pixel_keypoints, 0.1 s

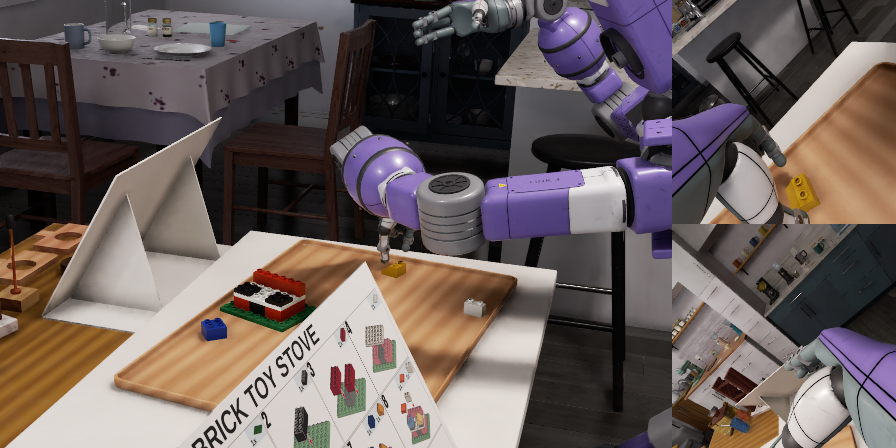R 200 -356 1818, -54 45 -71, -82 -9 56, 96, tips 15 -12 123, 21 106 124, 4 106 125, -13 107 122. L 105 45 1769, -2 94 33, -60 25 -76, 32, tips 16 -14 125, 15 -79 125, 6 -44 74, -10 -40 66. Base. Camera 680, 3 -94 -33

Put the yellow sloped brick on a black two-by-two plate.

R638175500 L561444501550547501566535501t500500500i500499500m500500500r500500500 B500500500
